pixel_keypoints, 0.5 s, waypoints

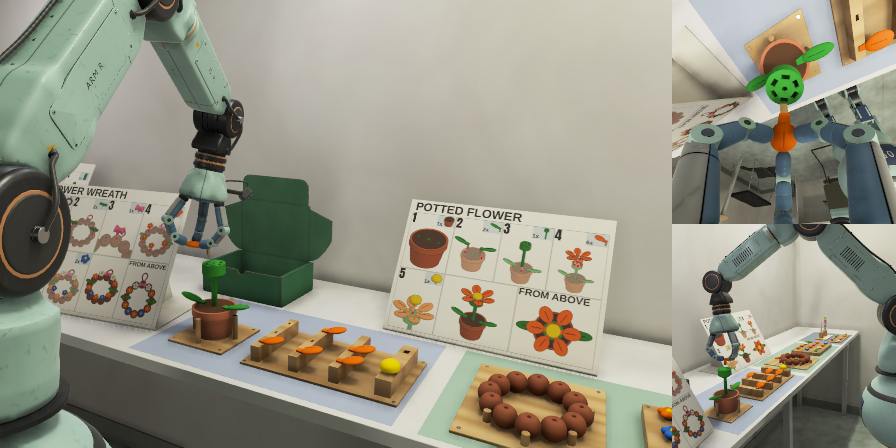R -274 41 1032, -21 97 8, 13 11 -99, 27, tips 0 -21 132, 18 10 133, -20 11 133. Base. Camera 457, 3 -98 -21

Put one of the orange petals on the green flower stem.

R371447507358535496355537509t500503498i493497496m507496496 B499500500
